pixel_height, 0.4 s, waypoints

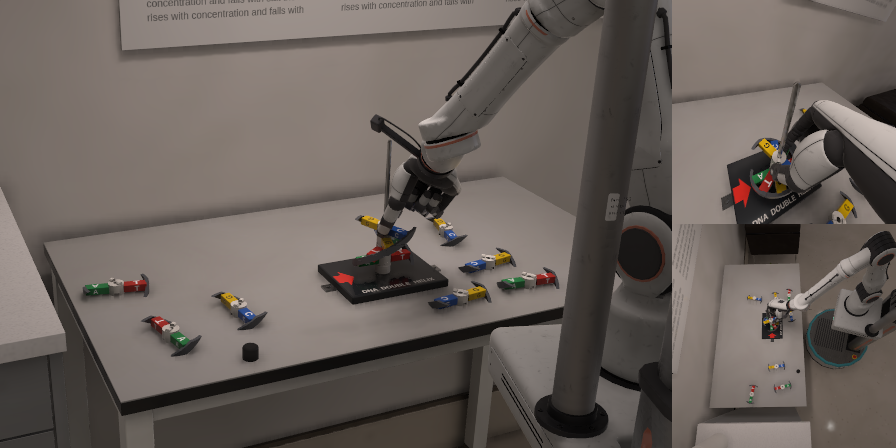R 119 678 1645, -40 91 14, 33 0 94, 13, tips 22 41 176, 22 86 178, 10 64 88, -15 61 79, -31 59 72. Camera 794, 1 38 92, 100 -3 0

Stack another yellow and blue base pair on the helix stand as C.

R390214131501501500510t500491500i499511500m500497504r500500503l500499502
